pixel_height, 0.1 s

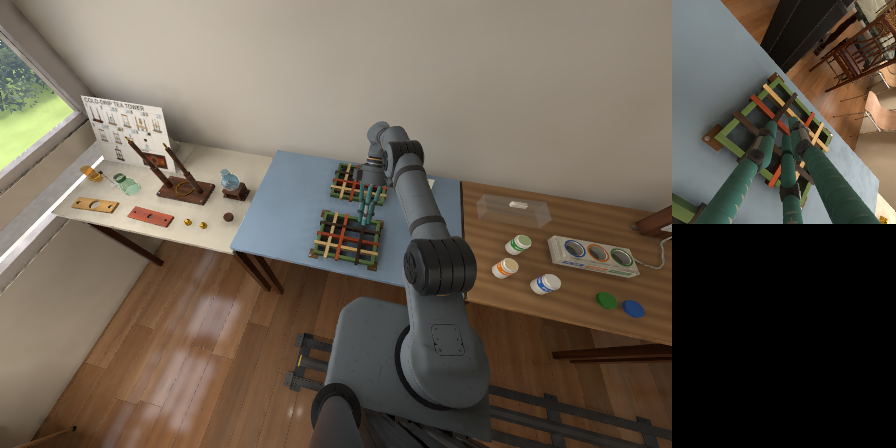R 105 772 474, -15 74 -66, -17 -67 -72, 22. Base. Camera 876, 0 86 51, 100 0 0

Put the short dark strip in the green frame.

R364212131499500500500
